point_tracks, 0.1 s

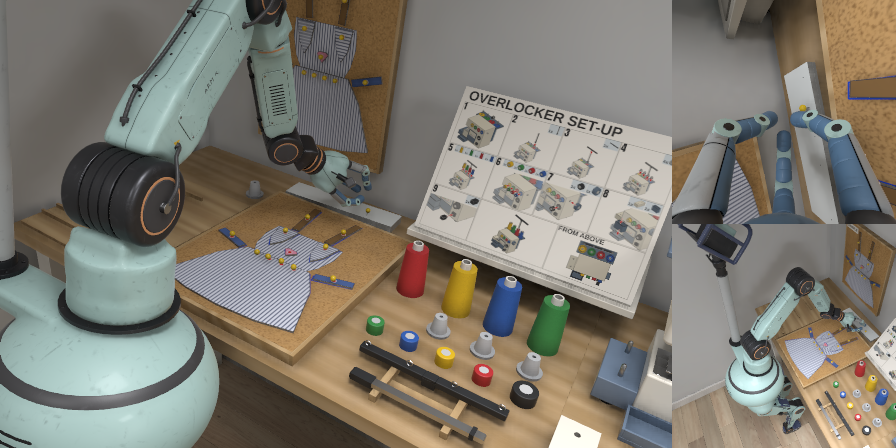R 56 -77 1370, 65 36 67, -72 55 41, 18, tips 0 -17 147, 14 9 147, -15 8 147. Base. Camera 668, 9 -87 -49
0: (324.6, 167.5, 1.290)
1: (365.4, 184.7, 1.363)
2: (353.2, 194.2, 1.378)
3: (0.000, -0.017, 0.147)
4: (0.014, 0.009, 0.147)
5: (-0.015, 0.008, 0.147)
base: (0.000, 0.000, 0.000)

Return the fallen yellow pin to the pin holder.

0: (327.5, 165.2, 1.291)
1: (366.6, 186.5, 1.363)
2: (353.4, 193.8, 1.380)
4: (0.014, 0.009, 0.146)
5: (-0.014, 0.008, 0.147)
